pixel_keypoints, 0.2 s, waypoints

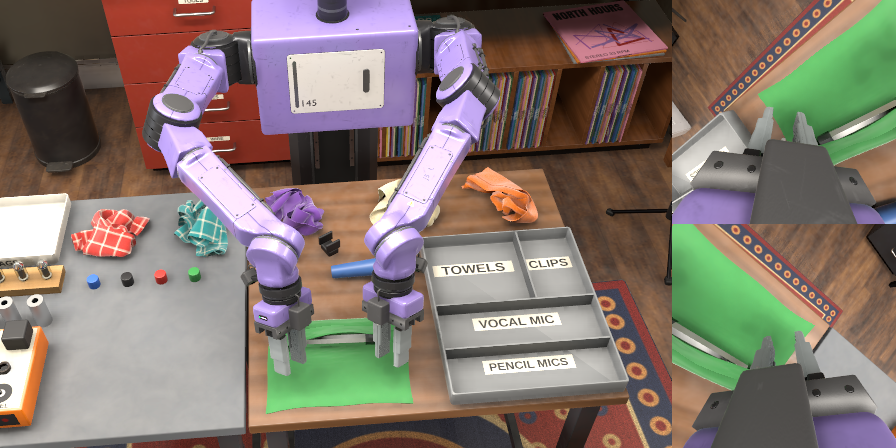R -77 231 1328, 9 92 39, -61 36 -71, 31. L 95 219 1335, 1 92 40, -71 -27 65, 31. Base. Camera 1177, -2 -69 -72

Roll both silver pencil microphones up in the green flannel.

R446610500464696494442715497 L555597500543687494568700498 B500500500
